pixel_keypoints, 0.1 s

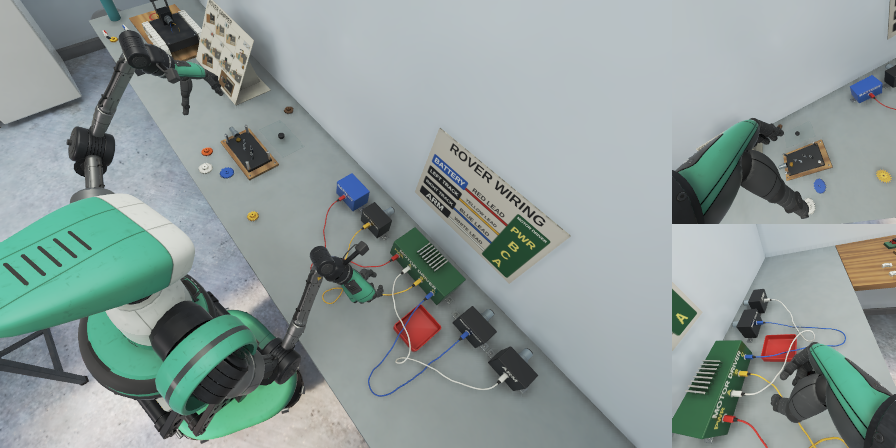R 118 167 996, 48 -4 87, 44 87 -20, 13, tips 15 27 124, 15 67 126, 6 43 74, -10 40 66, -22 39 60. L -383 -354 984, -3 51 86, -66 63 -40, 96, tips 15 12 123, 21 -106 124, 4 -106 125, -13 -107 122, -28 -104 102. Base. Camera 1911, 3 -51 -86

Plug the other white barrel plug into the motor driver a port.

done
